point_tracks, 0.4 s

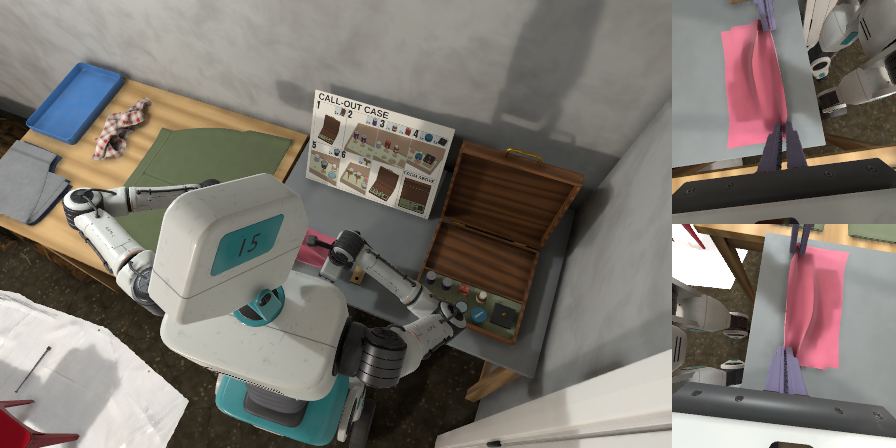R -29 130 1370, -24 30 92, 42 -83 38, 3. L -226 58 1425, 39 53 75, -42 83 -37, 8. Base. Camera 2114, -8 -45 -89
0: (334.7, 257.8, 1.259)
1: (323.5, 270.5, 1.366)
2: (326.7, 263.9, 1.375)
10: (239.8, 220.7, 1.335)
11: (259.1, 245.6, 1.420)
12: (263.4, 237.9, 1.430)
base: (0.000, 0.000, 0.000)

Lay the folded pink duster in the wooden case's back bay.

0: (334.1, 252.2, 1.232)
1: (324.2, 262.9, 1.343)
2: (327.1, 256.7, 1.349)
10: (237.7, 214.4, 1.307)
11: (259.1, 236.8, 1.397)
12: (262.1, 231.0, 1.403)
